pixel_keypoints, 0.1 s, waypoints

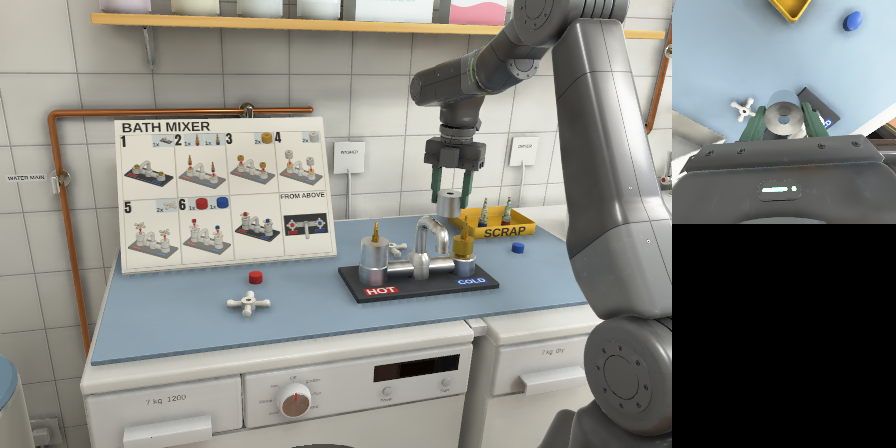R 234 -51 1097, -3 93 36, 87 20 -46, 50. Base. Camera 471, 3 -93 -36

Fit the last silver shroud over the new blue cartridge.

R626359454605446448635452463 B500500500
